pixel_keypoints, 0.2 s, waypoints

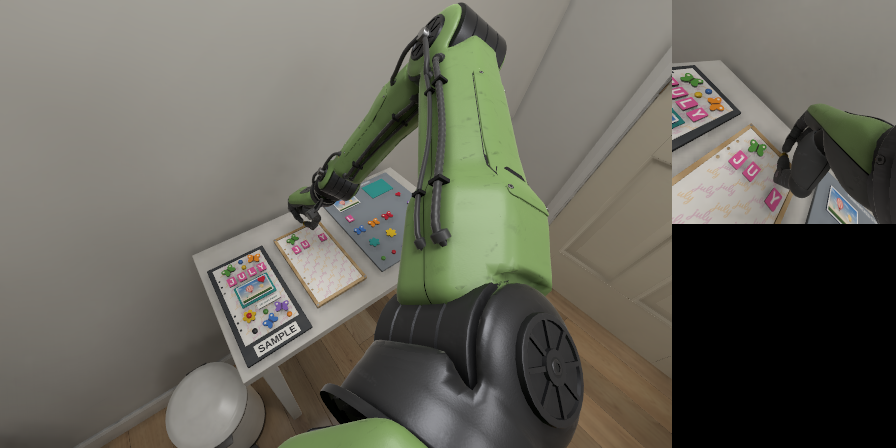R -83 0 757, -1 67 74, -76 -49 43, 2, tips 18 34 107, 18 56 108, 6 45 63, -10 42 56. Base. Head -51 48. Camera 619, 0 -67 -75

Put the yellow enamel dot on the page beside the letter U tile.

R465459525470509525466505520t500507496i501494496m500500500r500500500 B500500500 E501500
